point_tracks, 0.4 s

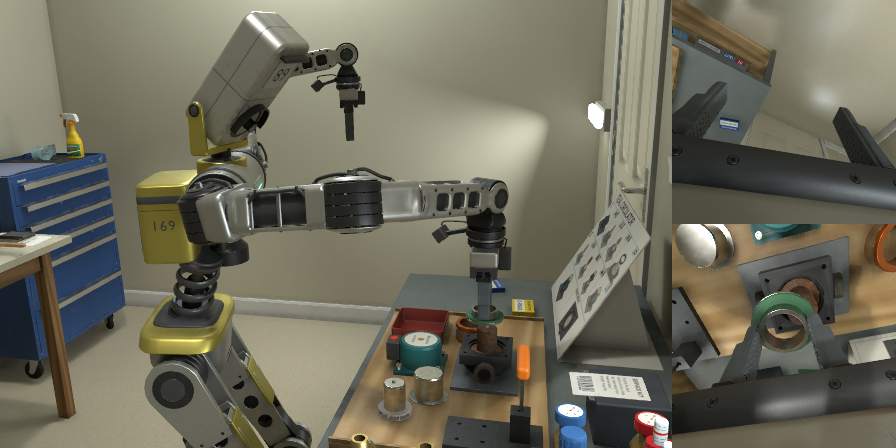R 273 152 1192, 5 97 25, 28 -25 93, 47. L 37 -246 1769, 4 97 25, 0 -25 97, 110. Base. Camera 615, -4 -97 -25
0: (484.7, 243.3, 1.162)
1: (482.7, 312.9, 1.161)
2: (485.0, 299.4, 1.223)
10: (347.0, 87.7, 1.738)
11: (348.2, 129.9, 1.831)
12: (349.1, 135.5, 1.706)
base: (0.000, 0.000, 0.000)

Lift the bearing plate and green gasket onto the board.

0: (472.7, 263.4, 1.087)
1: (470.6, 336.7, 1.090)
2: (473.3, 323.2, 1.143)
10: (346.9, 87.6, 1.738)
11: (348.1, 129.8, 1.831)
12: (349.1, 135.4, 1.705)
